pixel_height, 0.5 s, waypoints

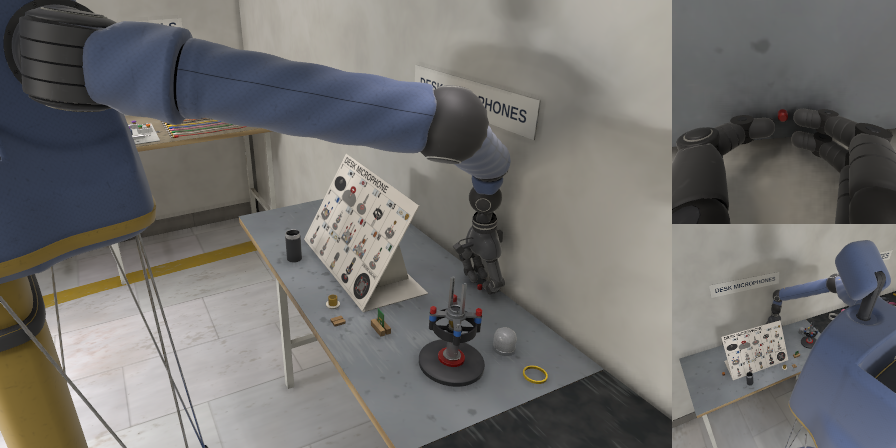R 369 782 1180, 10 99 9, -30 -6 95, 20, tips 0 -22 159, 15 20 160, -15 20 160. Base. Camera 797, -1 45 89, 100 3 0

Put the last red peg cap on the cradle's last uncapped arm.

R481286002t500499501i500500500m500500500 B500500500
